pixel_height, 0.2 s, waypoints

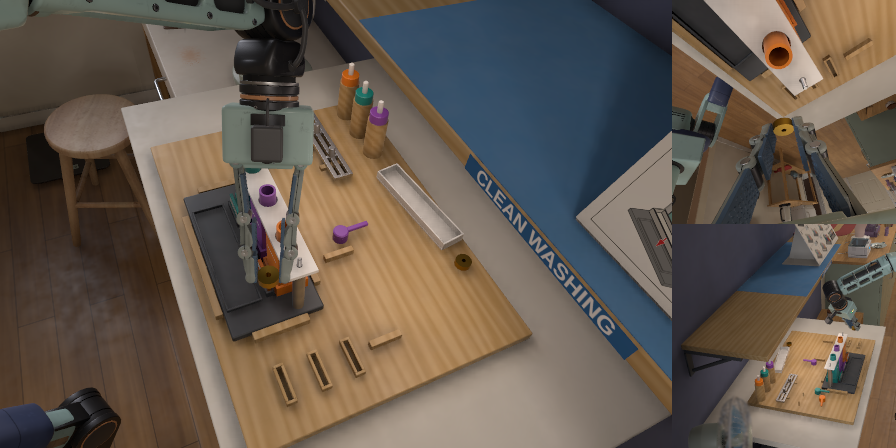R -42 489 328, 2 82 -57, 100 0 4, 25. Base. Camera 671, 6 78 62, 100 -8 0

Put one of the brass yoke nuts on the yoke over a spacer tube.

R284245184500470499492 B500500500
